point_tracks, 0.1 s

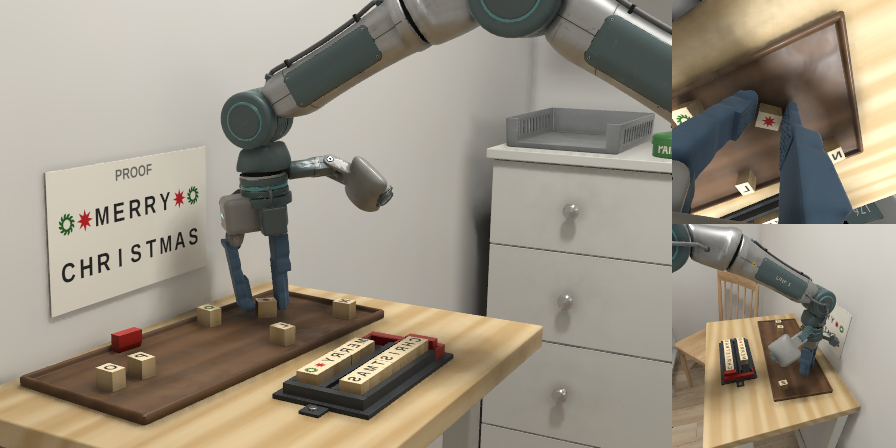R -82 102 1344, 8 97 23, 95 -14 26, 31. Camera 394, 1 -98 -20
0: (266.2, 212.1, 1.317)
1: (256.5, 301.2, 1.337)
2: (292.8, 295.2, 1.351)

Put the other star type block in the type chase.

0: (266.1, 212.3, 1.317)
1: (261.9, 300.5, 1.340)
2: (287.5, 296.3, 1.349)
